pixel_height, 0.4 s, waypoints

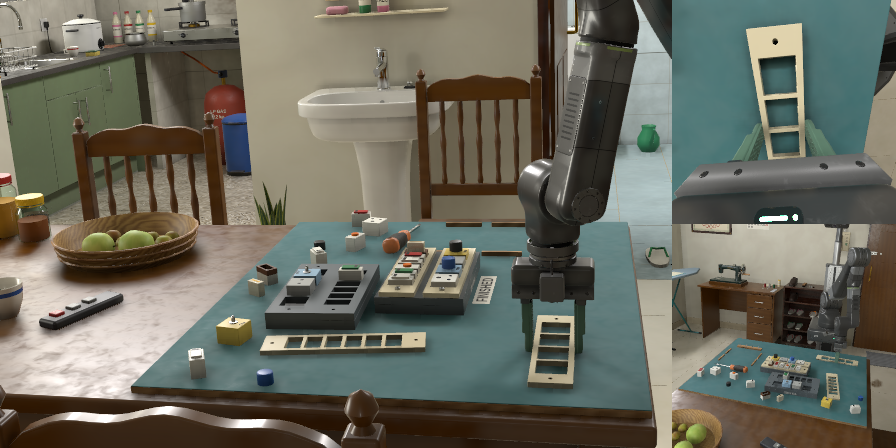R 273 547 1291, 0 100 0, 97 0 -25, 57. Base. Camera 573, -2 26 96, 100 7 0

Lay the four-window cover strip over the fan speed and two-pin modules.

R538321053500500500490 B500500500
